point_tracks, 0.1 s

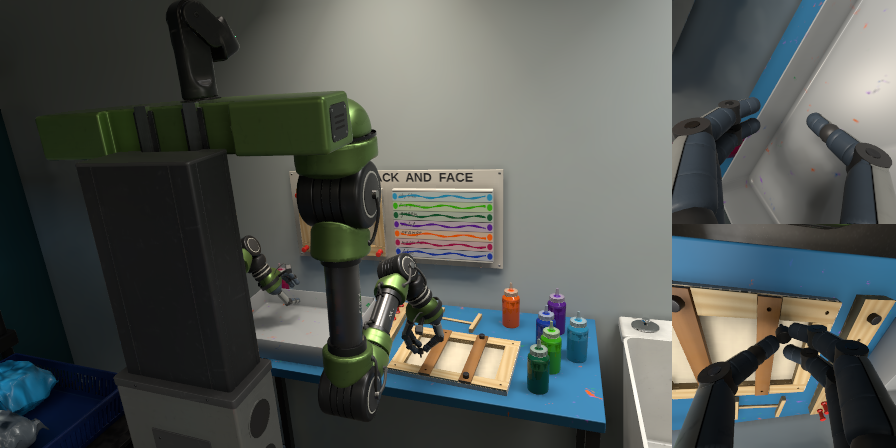R 219 313 1323, 1 87 49, -98 -10 20, 5, tips 0 -13 145, 12 13 147, -12 6 146. L -137 224 1705, 58 39 71, 19 79 -59, 46, tips 0 32 145, 12 -31 147, -12 -31 147. Base. Camera 805, -10 -95 -30
0: (423.5, 308.0, 1.264)
1: (425.1, 345.6, 1.320)
2: (415.2, 344.2, 1.325)
3: (0.000, -0.013, 0.145)
4: (0.012, 0.013, 0.147)
5: (-0.012, 0.006, 0.146)
10: (269.4, 279.2, 1.619)
11: (295.2, 299.2, 1.686)
12: (292.2, 282.0, 1.724)
13: (0.000, 0.032, 0.145)
14: (0.012, -0.031, 0.147)
15: (-0.012, -0.031, 0.147)
base: (0.000, 0.000, 0.000)

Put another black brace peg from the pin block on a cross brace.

0: (426.8, 312.2, 1.260)
1: (428.1, 349.8, 1.316)
2: (420.2, 348.6, 1.320)
3: (0.000, -0.010, 0.144)
4: (0.012, 0.006, 0.145)
10: (269.3, 279.2, 1.619)
11: (295.1, 299.2, 1.686)
12: (292.2, 282.0, 1.725)
14: (0.012, -0.031, 0.146)
15: (-0.012, -0.031, 0.146)
